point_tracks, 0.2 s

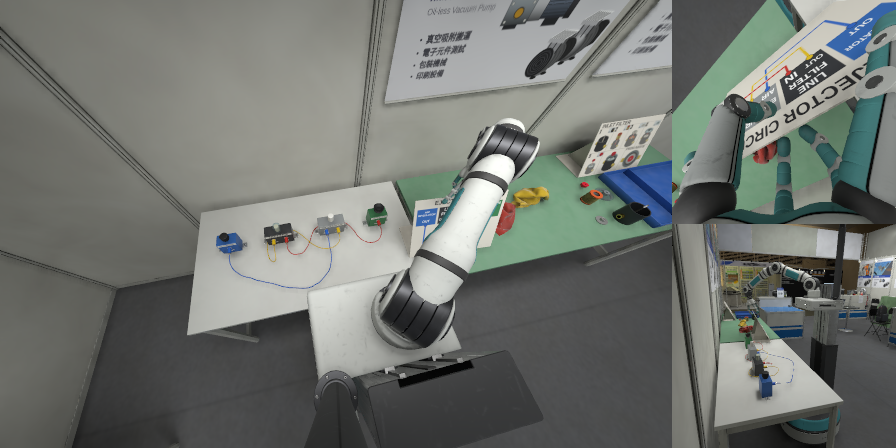R 548 -118 956, 3 72 70, -13 -69 71, 40, tips 0 -28 147, 113 -36 129, 16 22 147, -16 23 147, -113 -37 129. Base. Camera 1026, 0 -51 -86
0: (474.8, 170.6, 0.872)
1: (467.4, 199.6, 0.935)
2: (459.8, 191.2, 0.977)
3: (0.000, -0.028, 0.147)
4: (0.113, -0.036, 0.129)
5: (0.016, 0.022, 0.147)
6: (-0.016, 0.023, 0.147)
7: (-0.113, -0.037, 0.129)
base: (0.000, 0.000, 0.000)

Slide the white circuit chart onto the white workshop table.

0: (473.8, 172.9, 0.879)
1: (466.5, 201.5, 0.942)
2: (459.0, 193.1, 0.984)
3: (0.000, -0.027, 0.147)
6: (-0.016, 0.022, 0.146)
